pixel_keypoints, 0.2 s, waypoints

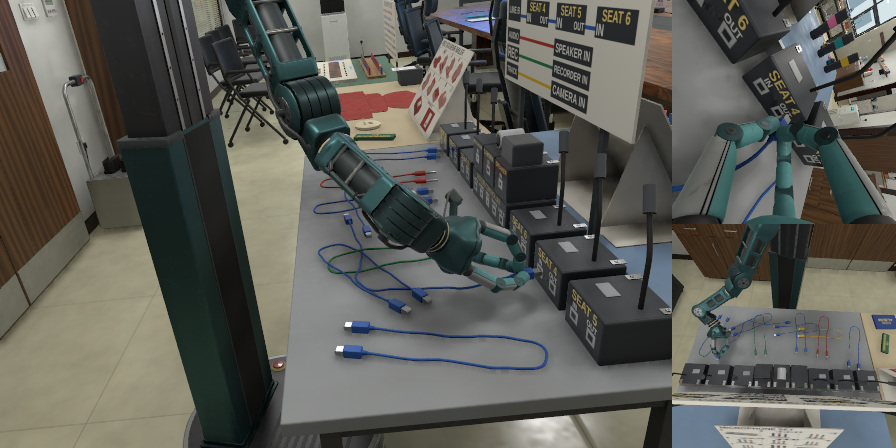R 288 68 814, 92 33 19, 22 -5 -97, 5, tips 0 -15 153, -1 -1 145, -13 8 152. Base. Camera 508, -10 -90 -43

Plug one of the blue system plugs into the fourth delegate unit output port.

R614544511677579508683580514t500516492i499500499m518487488 B500500500
